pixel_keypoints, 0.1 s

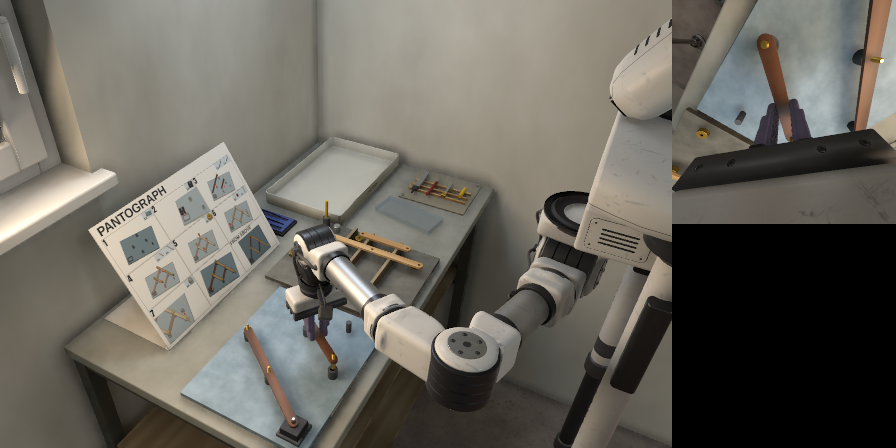R -38 219 1161, -1 81 59, -90 25 -36, 17. Camera 928, 1 -81 -59

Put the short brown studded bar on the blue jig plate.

R479594503486657501474663504
